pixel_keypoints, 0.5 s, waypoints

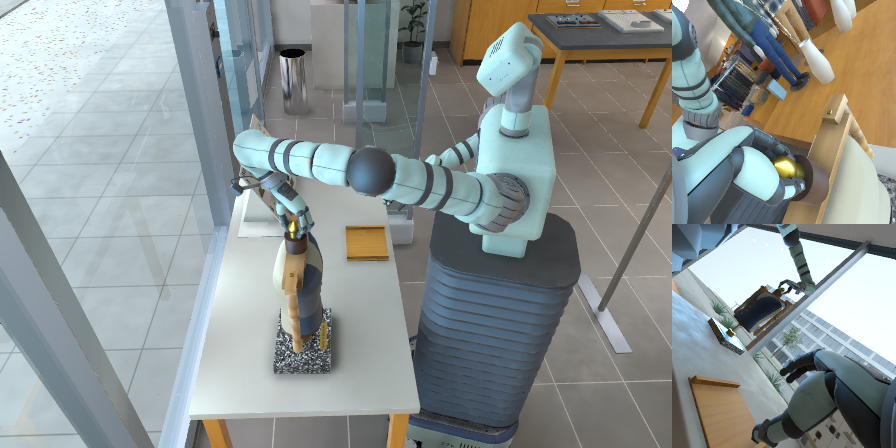R 197 -64 1669, -52 83 21, -64 -21 -74, 64, tips 13 1 105, 20 78 105, 5 78 105. L -94 14 1116, 1 77 64, -89 -29 36, 18, tips 15 -23 104, 20 -54 105, 4 -54 105. Base. Camera 1142, -1 -77 -64

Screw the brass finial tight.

R576426500564475502549465498t500500500i500500500m500501500 L455444500457503501460512499t500472488i498515495m500514493 B500500500
